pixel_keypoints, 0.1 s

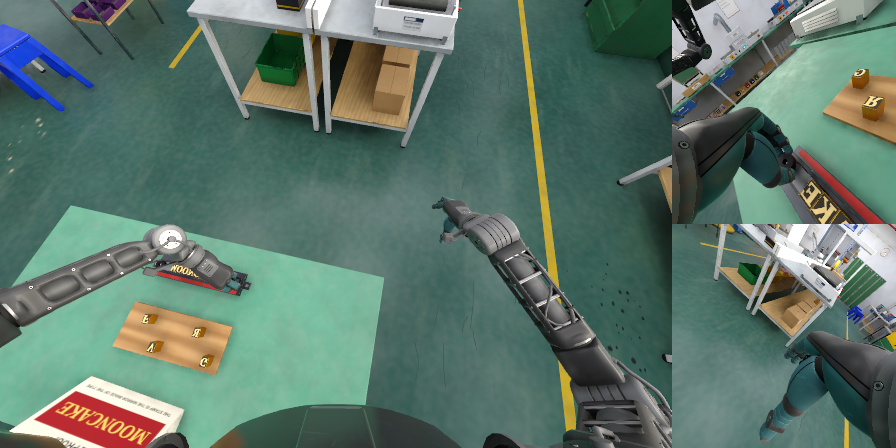R 330 -4 715, 0 36 93, 0 -93 36, 96, tips 15 -12 123, 21 106 124, 4 106 125, -13 107 122. L -333 180 692, 0 40 92, -84 -50 21, 20, tips 13 -27 125, 24 -61 126, 6 -64 125, -10 -43 56. Camera 1565, 0 -36 -93

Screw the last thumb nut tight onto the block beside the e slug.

R621472500605523500599472500 L373574505389582502396589507t503486497i499508497m500507498r500500500
